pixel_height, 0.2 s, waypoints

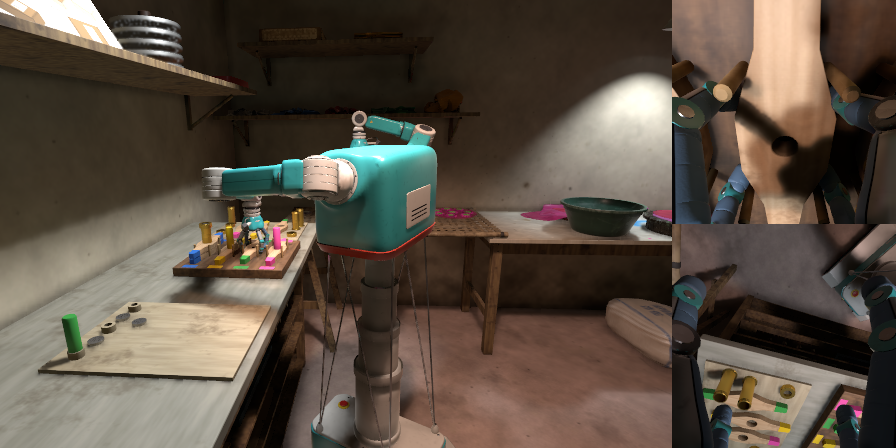R 105 188 1769, 0 100 0, -53 0 -84, 126, tips 0 -73 123, 72 0 123, 0 72 123, -72 0 123. L -313 444 1376, -1 100 1, -76 0 -65, 76, tips 0 45 123, 44 0 123, 0 -44 123, -45 0 123. Base. Camera 499, 0 25 97, 100 1 0

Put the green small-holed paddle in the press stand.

R358166311 L253249049500500500485t500478495i468506490m498531491r535505489 B500500500
